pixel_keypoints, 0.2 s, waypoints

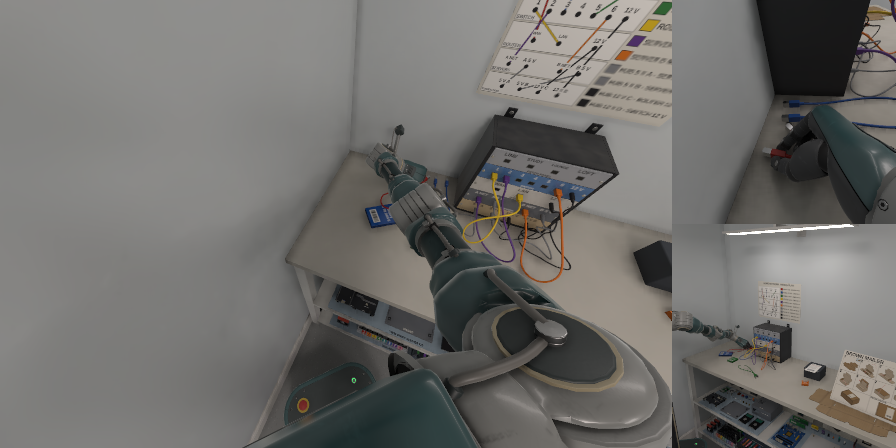R 299 -189 890, 33 -5 94, 87 40 -28, 0, tips 17 35 125, 16 57 127, 6 44 74, -10 40 66, -21 39 60. Base. Camera 633, 0 -58 -82

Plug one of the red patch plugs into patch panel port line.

R577415499577423497580424500t501530488i505469485m500500496r500500496l501502496 B500500499
